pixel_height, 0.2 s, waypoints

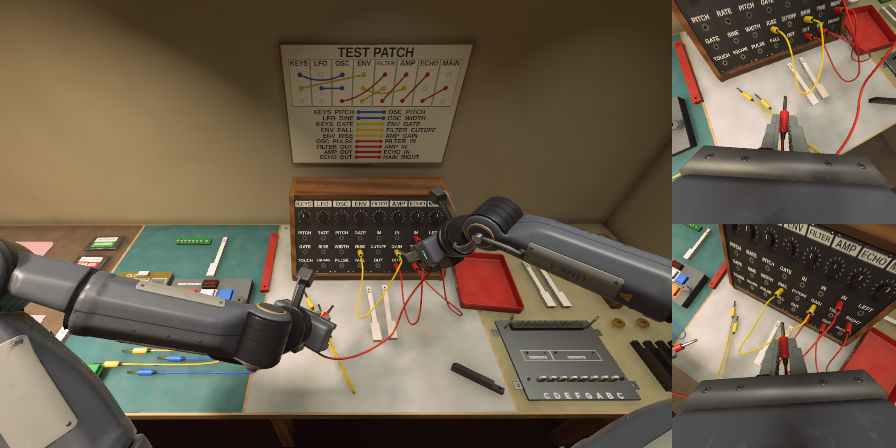R 177 504 455, -32 83 46, 82 0 57, 12. L -32 567 333, 32 77 56, 87 0 -50, 12. Base. Head 0 42. Camera 745, 0 67 74, 100 0 0

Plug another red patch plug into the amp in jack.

R411244241495518497495 L320318179500500500488 B501500500 E499500
